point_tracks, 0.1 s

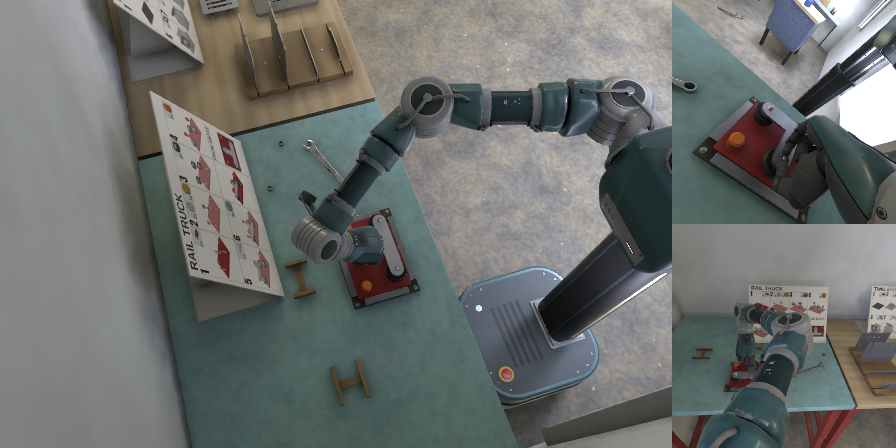R 53 65 1287, -1 42 91, 93 -32 16, 2, tips 18 34 105, 19 58 108, 6 44 71, -10 41 63, -21 39 57. Base. Camera 1245, 0 -42 -91
0: (362.2, 230.3, 1.178)
1: (354.8, 254.3, 1.285)
2: (364.0, 251.0, 1.288)
3: (0.018, 0.034, 0.105)
4: (0.019, 0.058, 0.108)
5: (0.006, 0.044, 0.071)
6: (-0.010, 0.041, 0.063)
7: (-0.021, 0.039, 0.057)
base: (0.000, 0.000, 0.000)

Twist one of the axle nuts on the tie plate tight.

0: (361.9, 230.5, 1.178)
1: (354.1, 252.7, 1.287)
2: (363.3, 253.2, 1.287)
3: (0.019, 0.040, 0.103)
4: (0.020, 0.049, 0.103)
5: (0.006, 0.044, 0.068)
6: (-0.010, 0.041, 0.060)
7: (-0.020, 0.040, 0.055)
